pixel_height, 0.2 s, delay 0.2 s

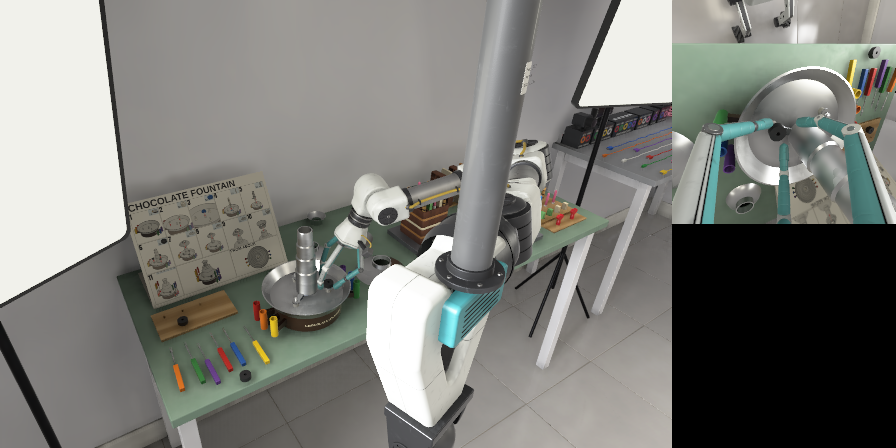R -19 807 1016, -39 92 -3, -92 -38 5, 42, tips 0 -26 199, 24 14 200, -24 14 200. Base. Camera 907, 0 52 85, 100 -1 0

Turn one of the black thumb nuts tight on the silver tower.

R321278100517459502502t500498500i500500500m500500500
